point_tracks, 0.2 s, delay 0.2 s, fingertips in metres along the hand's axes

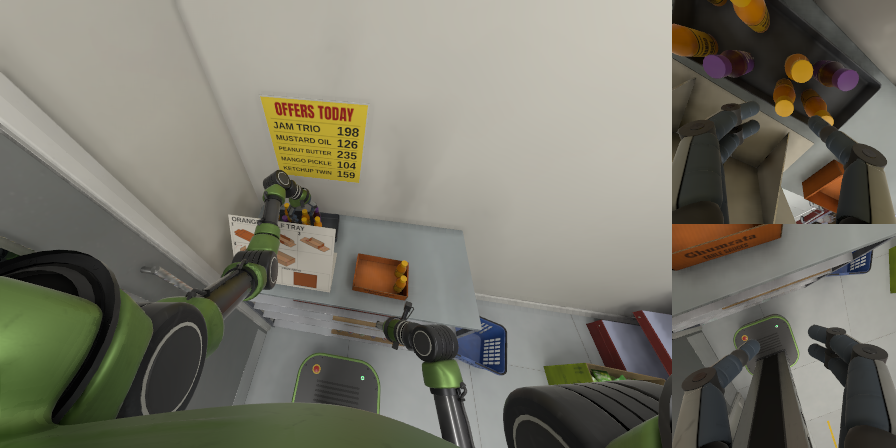R 193 349 717, 17 46 87, 91 26 -32, 53, tips 0 -36 145, 12 34 147, -12 34 147. L -146 -38 1001, 0 58 81, 93 -29 20, 53, tips 0 36 145, 12 -35 146, -12 -35 146. Base. Camera 948, 0 -58 -82
0: (398.1, 330.3, 0.612)
1: (384.2, 327.5, 0.728)
2: (407.0, 337.0, 0.705)
3 thumb: (0.000, -0.036, 0.145)
4 index: (0.012, 0.034, 0.147)
5 middle: (-0.012, 0.034, 0.147)
10: (298.8, 196.2, 0.904)
11: (310.2, 212.2, 1.009)
12: (294.4, 216.8, 0.994)
13 thumb: (0.000, 0.036, 0.145)
14 index: (0.012, -0.035, 0.146)
15 middle: (-0.012, -0.035, 0.146)
base: (0.000, 0.000, 0.000)

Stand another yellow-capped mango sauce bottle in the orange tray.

0: (398.2, 330.3, 0.612)
1: (384.2, 327.5, 0.728)
2: (407.2, 337.0, 0.705)
10: (296.1, 194.5, 0.909)
11: (307.5, 209.3, 1.017)
12: (292.3, 215.2, 0.999)
14 index: (0.012, -0.035, 0.147)
15 middle: (-0.012, -0.034, 0.146)
